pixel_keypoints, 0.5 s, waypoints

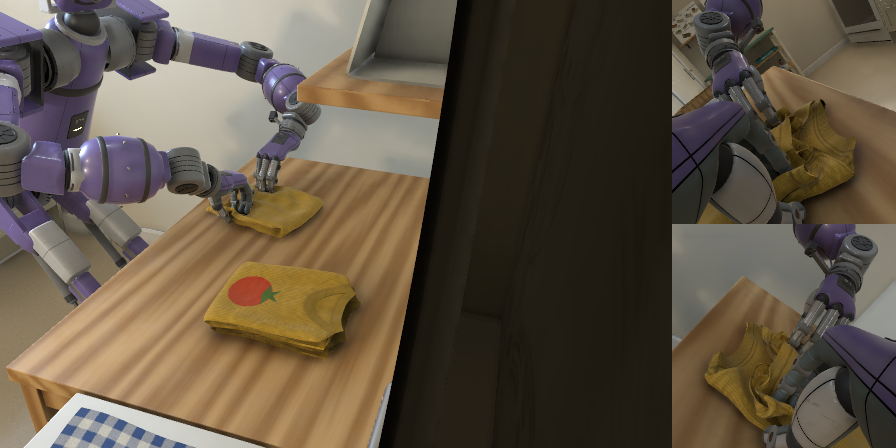R -226 -26 1203, 9 72 68, 43 -65 63, 20, tips 15 29 124, 21 63 125, 4 65 125, -12 64 121. L -166 -86 1315, -15 96 25, 41 -17 90, 20, tips 15 -28 124, 21 -63 126, 4 -65 125, -12 -66 121. Base. Camera 592, 3 -87 -49

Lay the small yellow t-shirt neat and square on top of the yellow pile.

R379427494395486511401474500t500508500i500490500m500493500r500491500 L439374513430448492426447502t499493500i500510500m500508500r500508500 B500500500
